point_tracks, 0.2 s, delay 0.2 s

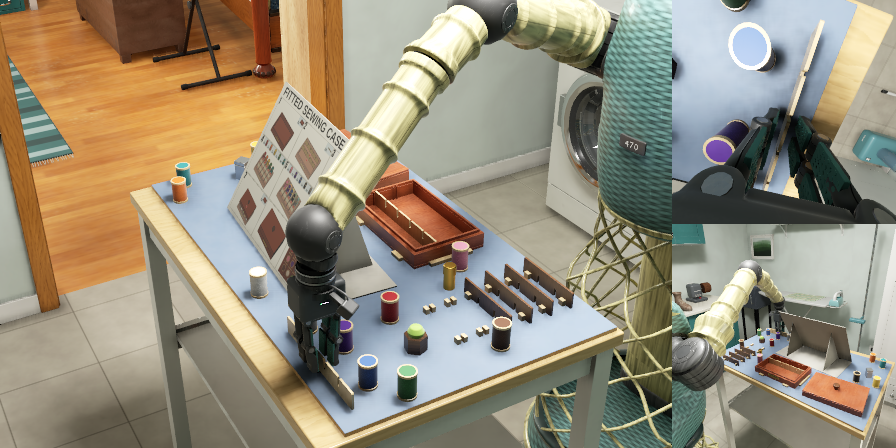R -29 210 1575, 2 85 52, -88 26 -39, 24. Base. Camera 1032, -3 -86 -51
0: (315.4, 291.5, 1.513)
1: (329.5, 347.0, 1.584)
2: (305.6, 355.4, 1.567)
base: (0.000, 0.000, 0.000)

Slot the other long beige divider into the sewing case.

0: (315.9, 291.3, 1.514)
1: (322.9, 349.4, 1.579)
2: (312.0, 353.1, 1.572)
